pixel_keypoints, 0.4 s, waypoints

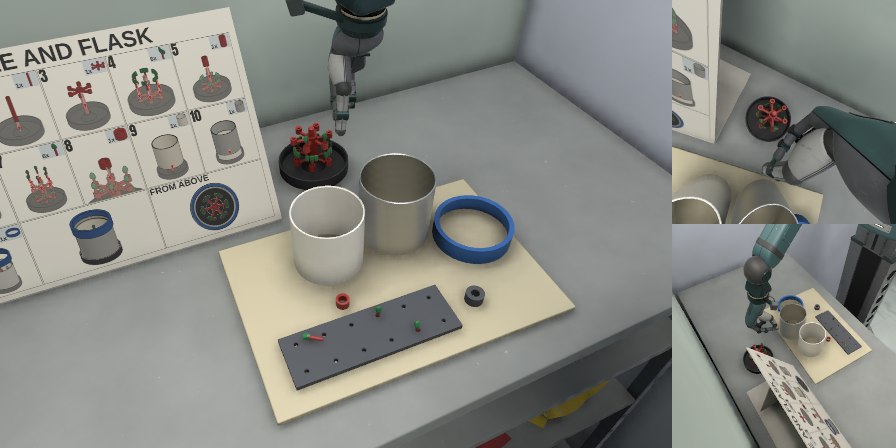R 10 -143 766, -1 97 23, -9 -23 97, 2, tips 21 24 125, 20 42 115, 6 40 64. Base. Camera 573, -1 -70 -72

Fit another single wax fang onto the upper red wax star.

R537224551500337563504339555t500502499i500500499m500500500 B500500500
